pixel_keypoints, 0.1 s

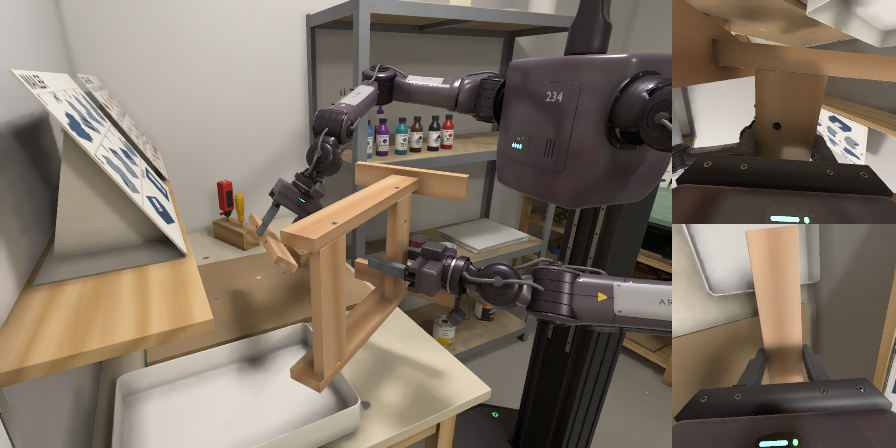R -143 28 859, -56 82 7, -74 -46 -49, 49. L 90 60 718, -83 -19 52, -55 31 -77, 59. Base. Camera 574, -1 -93 -36

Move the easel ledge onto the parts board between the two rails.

R466450500447525498425507503 L608569499537554504554535494 B502501492
